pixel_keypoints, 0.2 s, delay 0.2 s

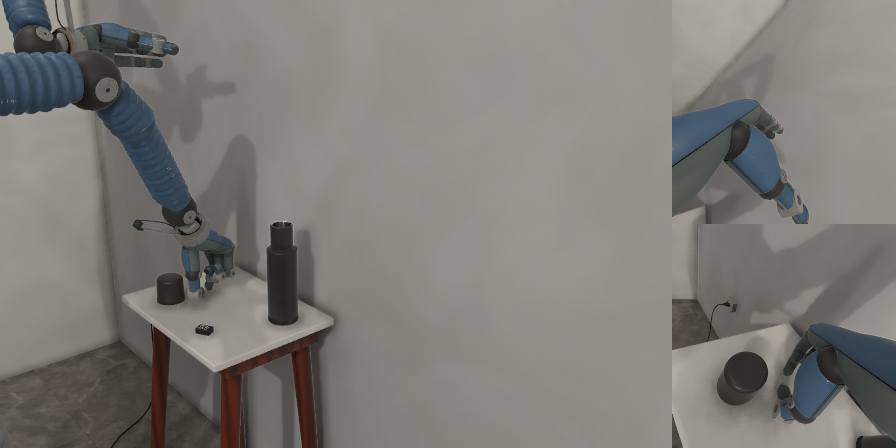R -352 184 1757, -1 95 32, 32 -30 90, 12, tips 30 48 176, 31 102 178, 11 70 120, -19 64 107. L -417 -429 1568, 91 2 41, 39 30 -87, 154, tips 27 17 196, 37 -167 198, 7 -168 200, -22 -169 194. Camera 1441, 1 -95 -32

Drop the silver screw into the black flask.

R368546502366611500374603504t500500500i500500500m500500501r500500500 L276224500333238500322231500
